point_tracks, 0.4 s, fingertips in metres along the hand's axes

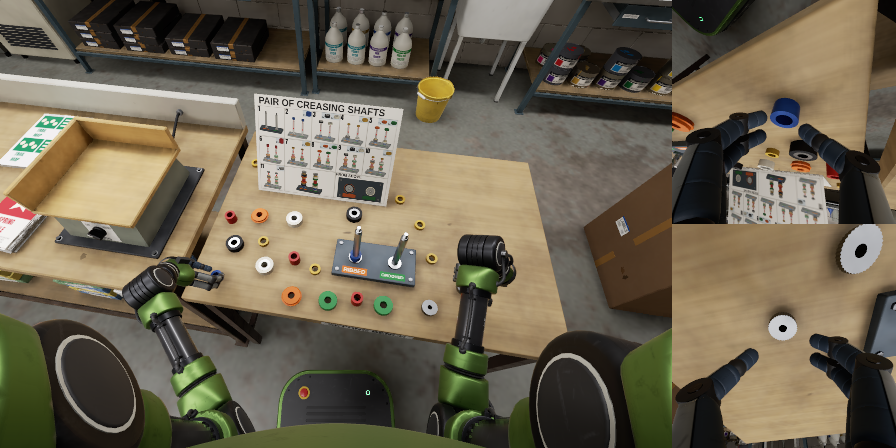R 377 153 817, 4 35 94, -97 -23 12, 56, tips 0 -37 145, 12 36 146, -12 36 146. L -363 145 873, 41 18 89, -76 -47 45, 34, tips 0 25 145, 12 -27 146, -12 -27 146. Base. Head 0 58. Camera 857, 0 -52 -85
0: (492.6, 269.8, 0.705)
1: (486.8, 282.1, 0.812)
2: (458.5, 275.3, 0.822)
3 thumb: (0.000, -0.037, 0.145)
4 index: (0.012, 0.036, 0.146)
5 middle: (-0.012, 0.036, 0.146)
10: (174.7, 270.9, 0.766)
11: (206.1, 267.4, 0.885)
12: (216.7, 277.4, 0.861)
13 thumb: (0.000, 0.025, 0.145)
14 index: (0.012, -0.027, 0.146)
15 middle: (-0.012, -0.027, 0.146)
base: (0.000, 0.000, 0.000)
head: (-0.001, 1.019)

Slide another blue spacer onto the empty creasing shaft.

0: (492.5, 269.7, 0.705)
1: (486.8, 282.1, 0.812)
2: (458.3, 275.1, 0.822)
5 middle: (-0.012, 0.037, 0.146)
10: (177.0, 273.0, 0.778)
11: (208.6, 270.1, 0.895)
12: (217.2, 278.1, 0.875)
13 thumb: (0.000, 0.020, 0.146)
14 index: (0.012, -0.020, 0.147)
15 middle: (-0.012, -0.021, 0.147)
